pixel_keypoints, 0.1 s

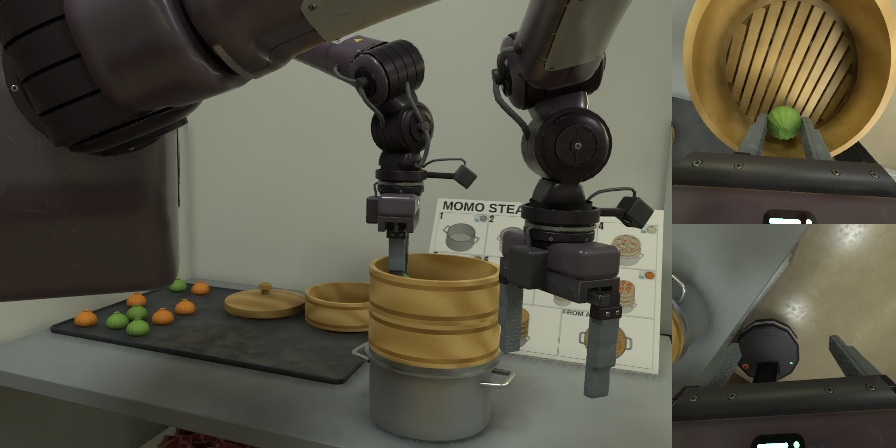R 209 133 599, -1 99 15, 38 14 -91, 110. L 87 75 856, -1 99 15, -20 14 -97, 40. Base. Camera 400, 1 -99 -15

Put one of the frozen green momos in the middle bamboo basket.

R719520500669669500762738500 L563460500558593505562581495
